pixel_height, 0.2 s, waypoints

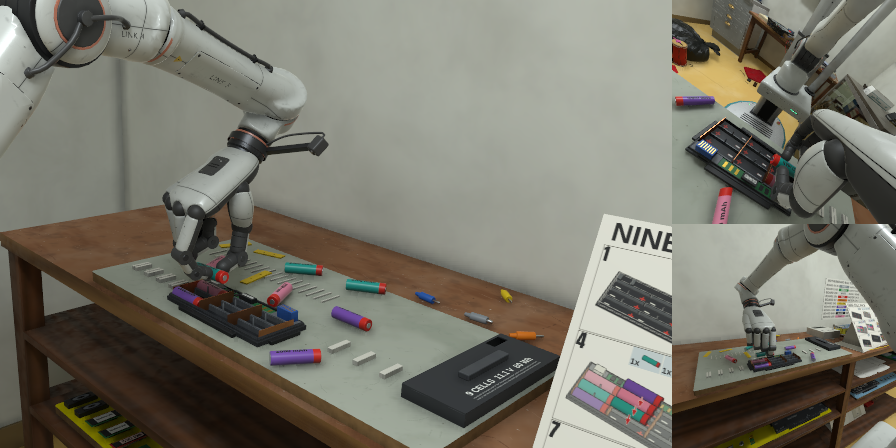R -166 378 995, -1 100 -3, -68 -3 -74, 2, tips 25 49 155, 26 82 157, 9 64 90, -14 60 80, -31 59 72. Base. Camera 437, 1 28 96, 100 -5 0

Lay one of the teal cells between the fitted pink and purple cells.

R203282049501504500498t501508496i502492496m500499500r500500500l501500500
